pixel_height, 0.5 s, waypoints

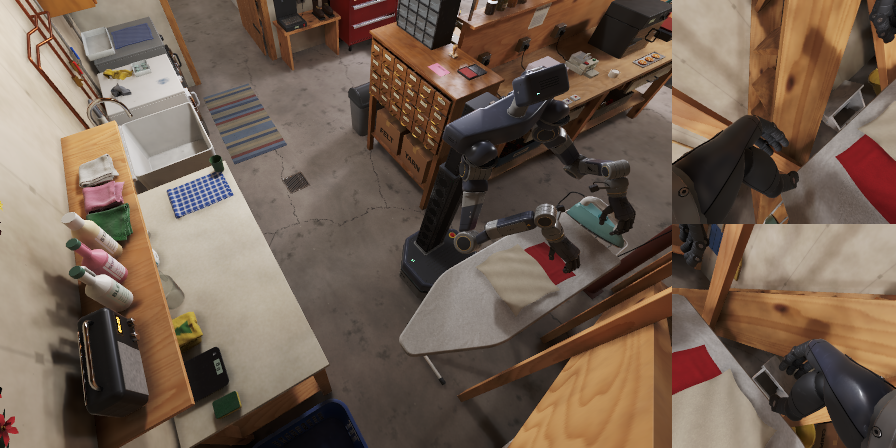R 816 1172 595, 10 99 -9, 75 -14 -65, 40, tips 15 21 124, 21 75 125, 4 76 125, -12 75 122, -28 78 110. L 1062 1171 745, 4 99 -13, -29 14 95, 41, tips 15 -20 124, 21 -75 125, 4 -76 125, -13 -75 121, -28 -78 109. Base. Camera 1467, -3 83 56, 100 4 0

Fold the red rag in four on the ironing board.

R554253259501467504499t500498500i500499500m500499500r500500500l500500500 L601234255504538500499t500500500i500501500m500501500r500500500l500500500 B500500500
